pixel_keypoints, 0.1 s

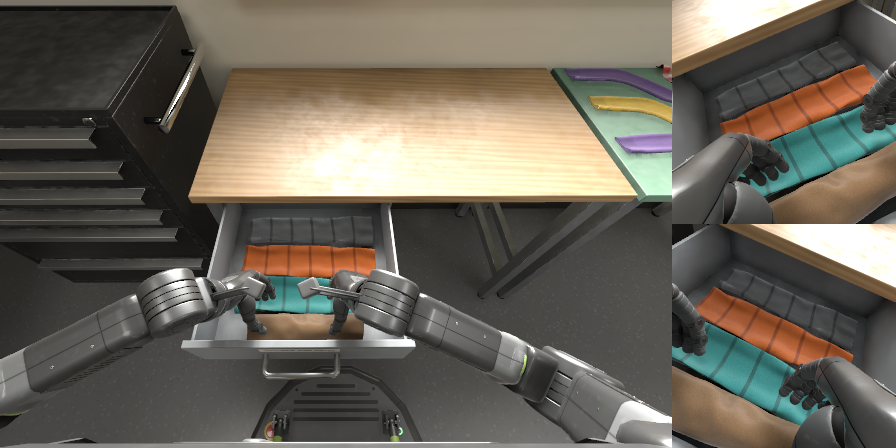R -5 173 591, -30 73 62, 0 -65 76, 63, tips 15 8 124, 21 86 125, 4 86 125, -13 87 122, -28 88 109. L -140 173 591, 31 72 62, 0 65 -76, 63, tips 15 -8 124, 21 -86 125, 4 -86 126, -13 -86 121, -28 -88 109. Base. Head 0 52. Camera 1322, 0 -55 -84

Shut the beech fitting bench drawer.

R518567483497654486498595492t500500500i500500500m500500500r500500500l501500500 L397566484425648498431599484t500495500i500505500m500505500r500505500l500506500 B500500500 E499500
